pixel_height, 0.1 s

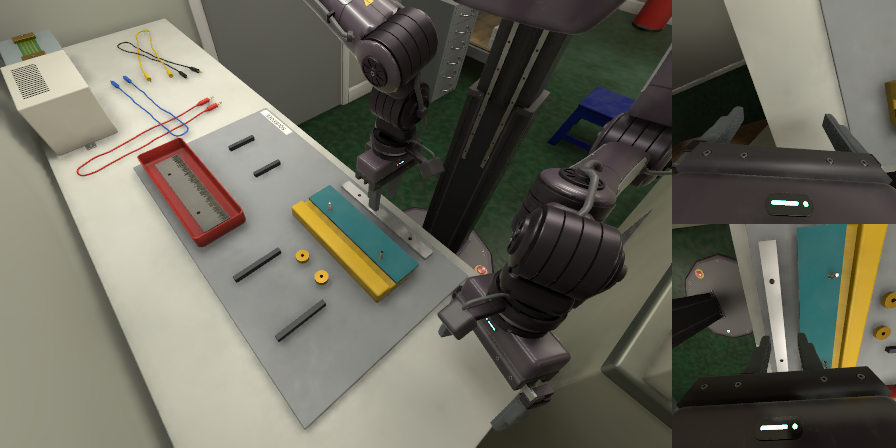R 86 474 414, 0 100 -1, -77 -1 -64, 37. L 169 444 99, -12 96 -25, -28 21 94, 110. Base. Camera 554, -1 80 60, 100 1 0

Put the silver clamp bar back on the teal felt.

R385196077500500500500 L472369110500500500500 B500500500
